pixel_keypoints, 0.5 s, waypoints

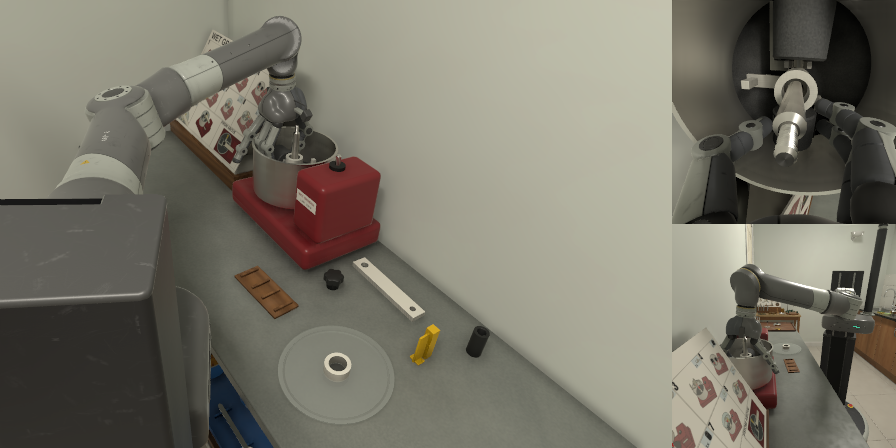R -127 -182 1184, -3 77 63, -80 37 -48, 60, tips 0 -27 174, 30 49 179, 0 56 179, -30 120 161. Base. Camera 691, 12 -81 -57

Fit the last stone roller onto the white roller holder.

R449288470462352470438364472t500499500i500499499m500490499r500506495 B500500501
